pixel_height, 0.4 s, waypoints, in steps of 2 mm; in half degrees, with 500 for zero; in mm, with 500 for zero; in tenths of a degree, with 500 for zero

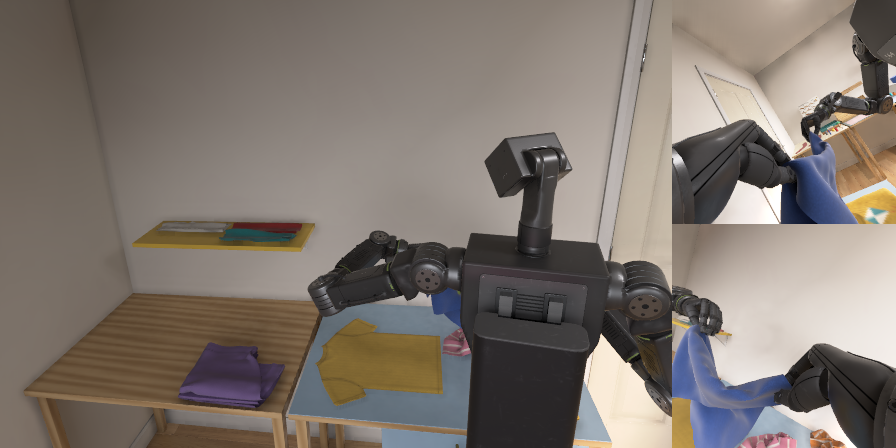R 508 713 1282, -59 69 42, -2 -53 85, 0, tips 10 36 104, 15 42 105, 3 40 106, -11 38 102, -24 40 92. L 288 675 1346, 64 74 -23, -76 65 -4, 0, tips 12 -31 106, 16 -42 105, 5 -42 107, -10 -38 103, -23 -40 92. Base. Camera 1906, -2 36 93, 100 5 0

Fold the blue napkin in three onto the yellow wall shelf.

R514272616517512475500t505516493i502489496m501494496r500500500l500500500 L435274603499499500501t503479493i501510496m499508496r500499500l500500500 B500500500
